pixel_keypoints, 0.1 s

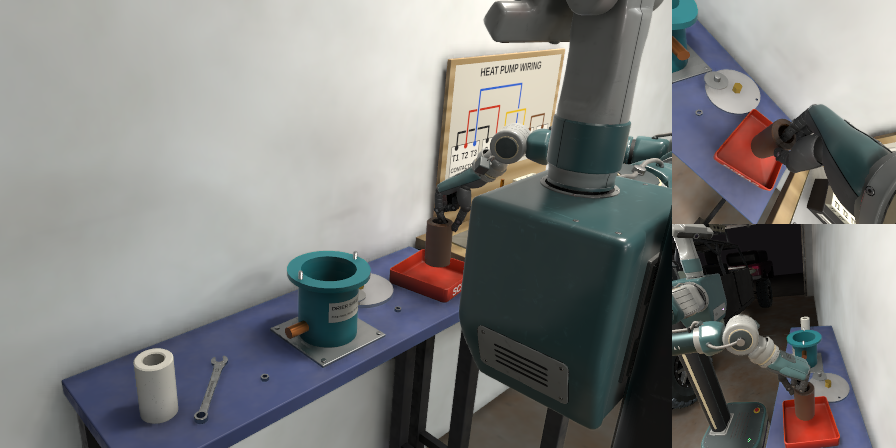R 250 1 1283, -2 93 37, -83 -22 51, 0, tips 16 37 124, 16 59 125, 7 45 63, -10 43 56, -22 42 51. Camera 1407, 2 -93 -38

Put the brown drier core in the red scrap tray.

R617428504t503516494i503482493m500500500r500500500l501499500
